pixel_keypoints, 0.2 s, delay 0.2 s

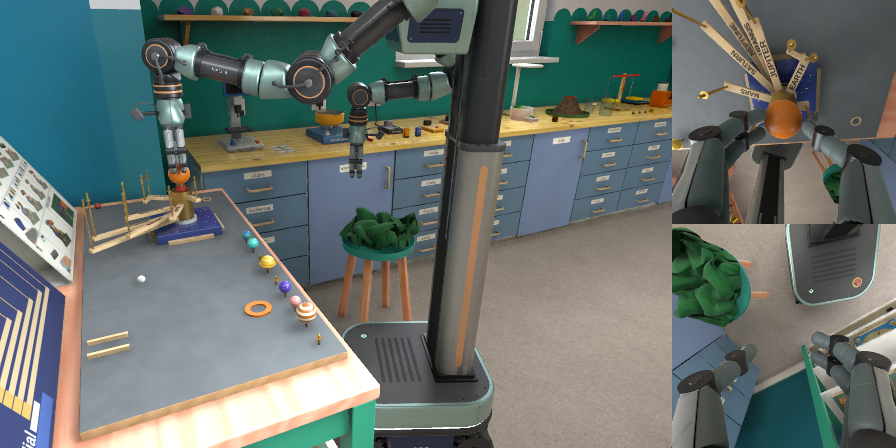R 67 -178 1525, -1 91 42, -10 42 -90, 60, tips 0 -39 146, 12 38 146, -12 38 146. L -365 -140 1083, 0 92 39, -32 -37 87, 40, tips 0 29 145, 12 -28 147, -12 -28 146. Base. Camera 477, 1 -92 -39

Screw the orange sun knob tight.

R520362500520410503519424497t500500500i500501500m500501500 L335329500338404493345411507t500496501i500505500m500506500 B500500500
